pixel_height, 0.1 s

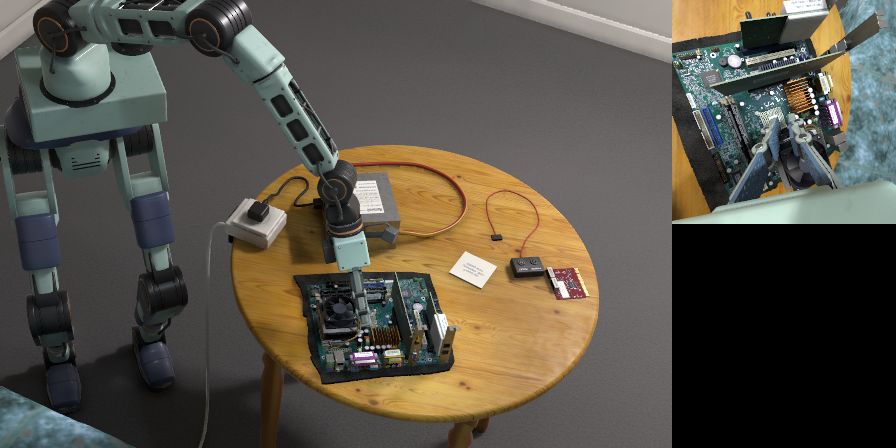R 178 1503 1300, 25 92 -32, 8 -34 -94, 15. Camera 1548, 6 70 72, 100 -8 0

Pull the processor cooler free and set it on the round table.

R361313045501500500509
